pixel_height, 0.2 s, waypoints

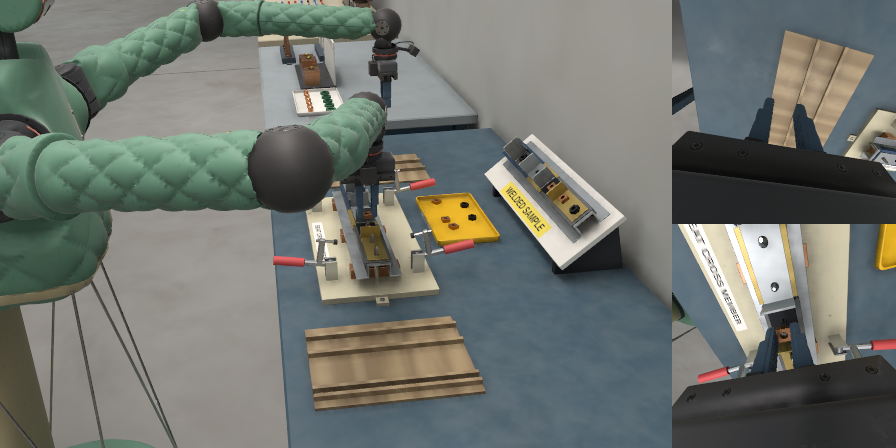R 40 634 1388, 0 100 -1, 99 0 11, 17. L 117 575 1988, 0 100 -1, 11 -1 -99, 26. Base. Camera 748, -2 43 90, 100 4 0

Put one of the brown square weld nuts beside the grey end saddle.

R367211111500500500483 L385101171 B500500500
